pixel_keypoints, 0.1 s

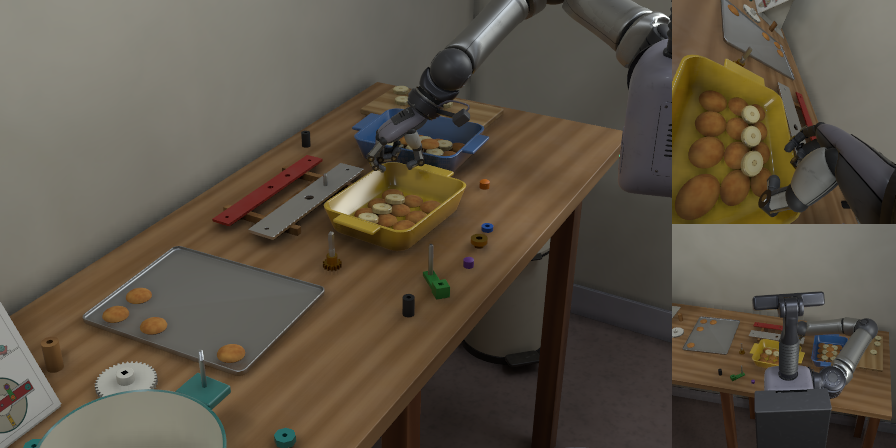R 105 -92 1686, 3 87 50, -99 10 -12, 23, tips 14 14 90, 14 64 91, 6 36 62, -8 34 55. Base. Camera 822, -3 -87 -49

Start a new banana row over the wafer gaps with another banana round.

R568288524579381523556383523t500501500i500499500m500500500r500500500
